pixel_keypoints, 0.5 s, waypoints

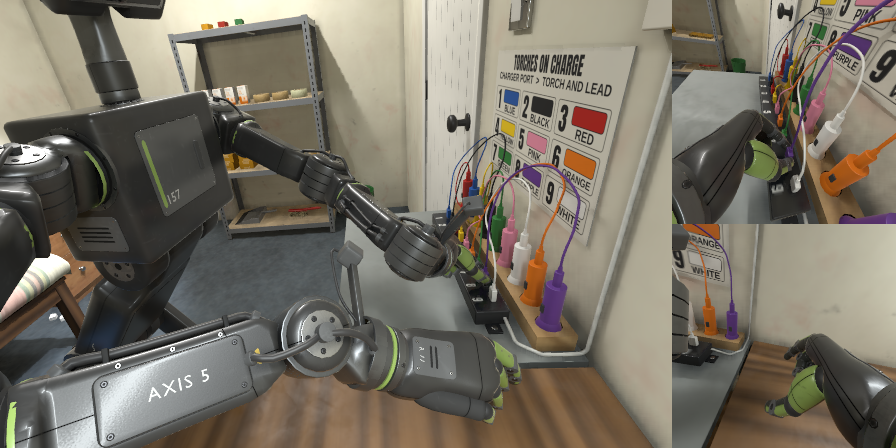R 160 181 394, 47 58 67, 88 -21 -43, 48, tips 15 3 125, 15 90 126, 6 43 74, -10 40 66, -21 39 60. L 268 90 619, 79 54 29, 3 44 -90, 4, tips 12 -34 124, 17 -59 126, 7 -45 63, -10 -43 56, -22 -41 51. Base. Camera 1241, -11 -89 -44

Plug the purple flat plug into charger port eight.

R609675500603727502667726497t500500500i500500500m500500500r500500500l500500500 L601522501646579507641571499t502482494i502518493m500500500r500501501l500500500
